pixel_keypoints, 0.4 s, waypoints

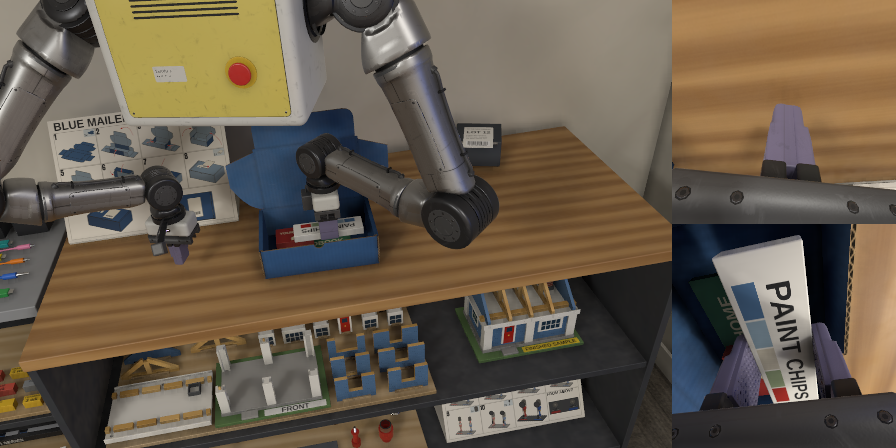R -17 5 1281, 9 81 58, 11 57 -82, 45. L -338 68 1290, 9 81 58, -98 -3 19, 0. Base. Camera 824, -9 -81 -58

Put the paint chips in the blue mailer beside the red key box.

R488460522492516519495540524 L332477500340545501351545500 B500500500
